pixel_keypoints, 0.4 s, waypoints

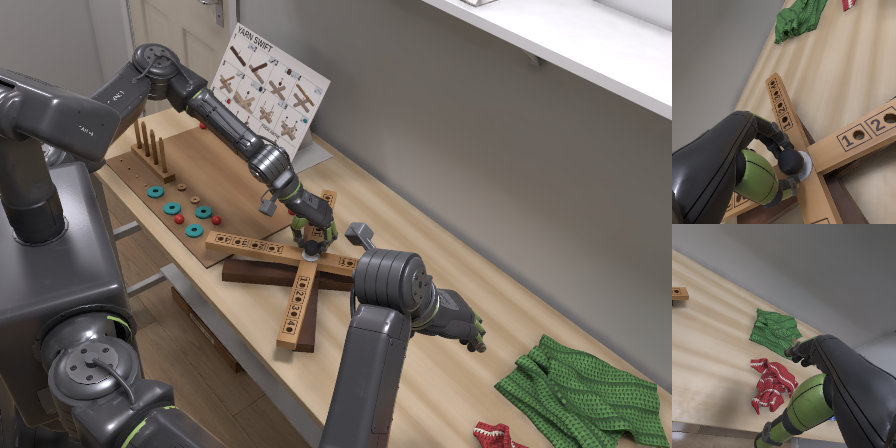R 127 169 809, -10 73 67, 89 -24 39, 96, tips 15 -12 123, 21 106 124, 4 106 125, -13 107 122, -28 104 102. L -54 46 1287, -10 72 69, -99 -14 1, 28, tips 14 -25 124, 24 -69 126, 6 -67 125, -10 -43 56, -22 -42 51. Base. Camera 1023, 9 -73 -67

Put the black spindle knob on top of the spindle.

R608594500 L478469500467524505482535495t501501500i500506499r500500500l501501501 B500500500
